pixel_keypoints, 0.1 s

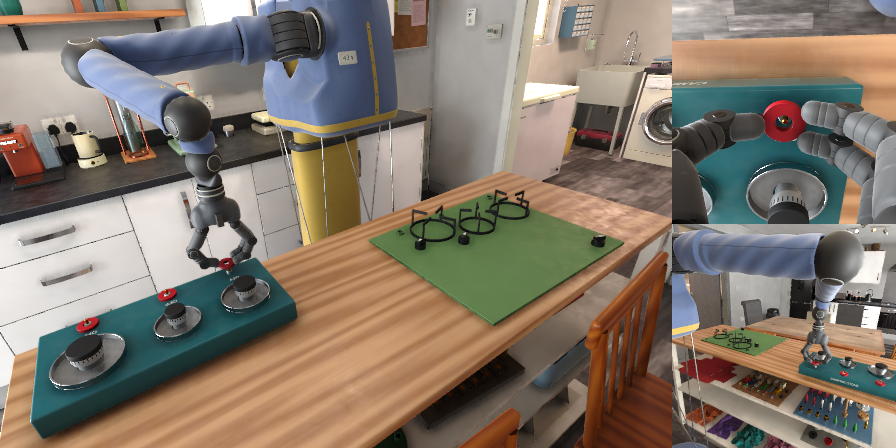R -275 97 930, 5 89 45, 88 -25 40, 29, tips 0 -28 159, 15 24 160, -15 24 161. Base. Camera 584, -7 -88 -47

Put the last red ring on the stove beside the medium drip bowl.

R381492499384559502398552496t500506497i500494498m500495498 B500500500
